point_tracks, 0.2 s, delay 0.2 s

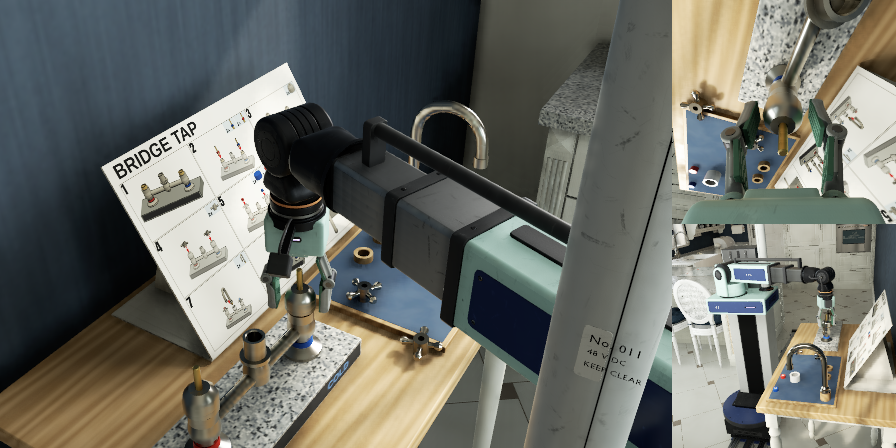R -47 95 952, -1 83 56, -99 -8 10, 53. Camera 724, 0 -83 -55
0: (296.2, 218.8, 0.885)
1: (326.5, 298.8, 0.948)
2: (270.5, 293.9, 0.956)

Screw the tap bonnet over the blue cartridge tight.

0: (296.8, 219.0, 0.884)
1: (315.4, 282.0, 0.977)
2: (282.0, 312.1, 0.926)
